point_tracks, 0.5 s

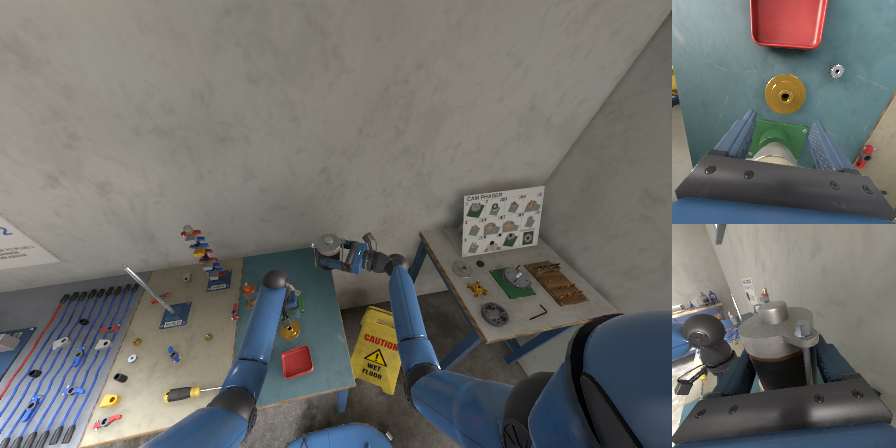R -25 92 804, -94 -17 29, 33 -67 67, 75. L -180 330 869, 0 71 71, -98 13 -13, 72. Base. Camera 939, 0 -71 -70
0: (362.4, 257.9, 0.769)
1: (322.5, 261.4, 0.772)
2: (332.3, 240.3, 0.836)
10: (280.0, 297.9, 0.784)
11: (272.4, 316.4, 0.863)
12: (298.1, 311.7, 0.875)
base: (0.000, 0.000, 0.000)

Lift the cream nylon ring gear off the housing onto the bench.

0: (362.6, 257.7, 0.767)
1: (323.0, 259.8, 0.773)
2: (331.9, 240.9, 0.830)
10: (277.7, 270.9, 0.817)
11: (267.6, 291.7, 0.894)
12: (298.2, 286.6, 0.909)
